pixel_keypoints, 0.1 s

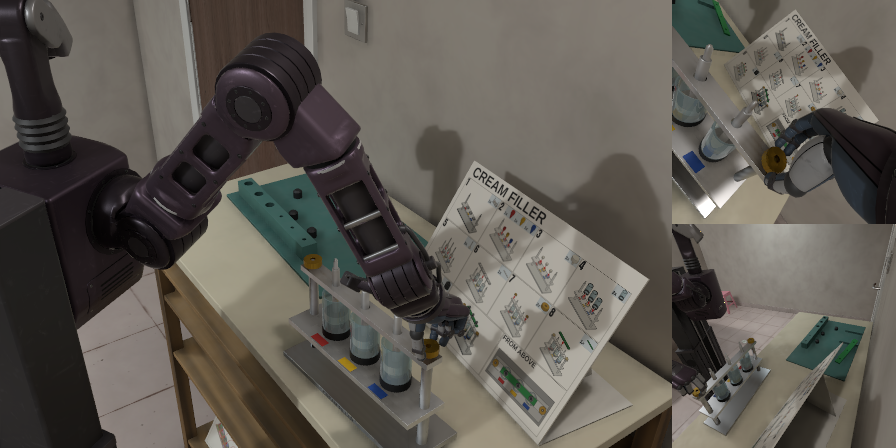R 130 165 992, 3 85 52, 64 -42 65, 30, tips 12 17 104, 20 60 106, 4 60 106, -8 34 49, -18 34 44. Base. Camera 862, -1 -85 -52

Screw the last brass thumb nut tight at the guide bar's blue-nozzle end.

R597572501592695499592663504t500500500i500500500m501500500r500500503l501499504 B500500500
